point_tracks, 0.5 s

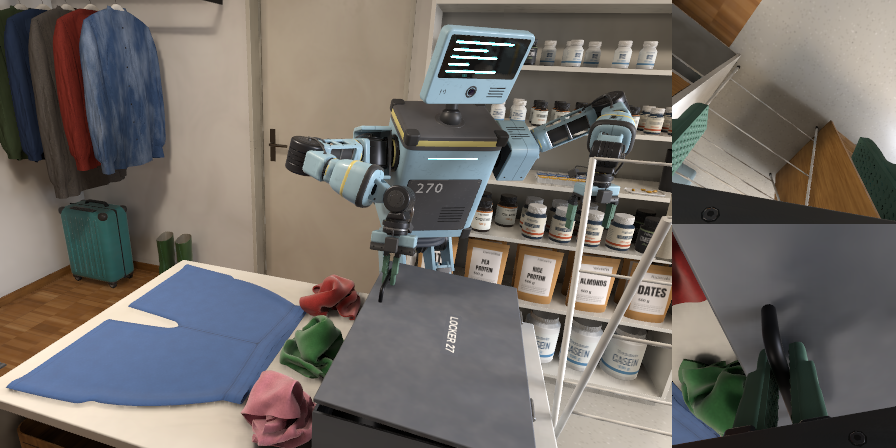R 136 143 1129, -12 99 11, 95 14 -28, 10. L 740 0 1291, -4 94 35, 99 -2 16, 110. Base. Camera 1467, 4 -94 -35
0: (393.9, 232.5, 1.116)
1: (382.2, 277.5, 1.133)
2: (393.6, 279.6, 1.125)
10: (596.6, 183.5, 1.249)
11: (606.4, 222.5, 1.301)
12: (566.7, 223.5, 1.281)
base: (0.000, 0.000, 0.000)

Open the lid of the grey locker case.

0: (394.7, 225.2, 1.109)
1: (383.4, 270.7, 1.125)
2: (393.9, 272.5, 1.118)
10: (596.4, 183.4, 1.249)
11: (606.2, 222.4, 1.301)
12: (566.5, 223.4, 1.281)
